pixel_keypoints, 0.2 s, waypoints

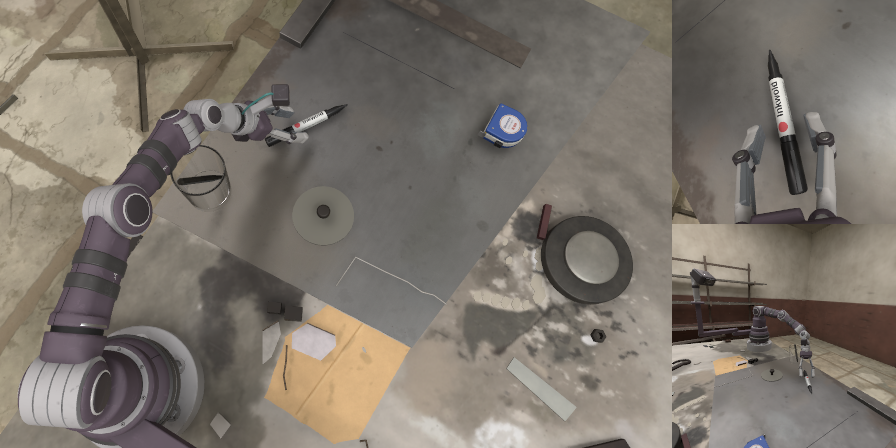R -73 -164 855, 57 -9 82, 48 84 -24, 40. Camera 801, 4 -29 -95

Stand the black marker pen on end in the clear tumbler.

R407347512449332510466374511
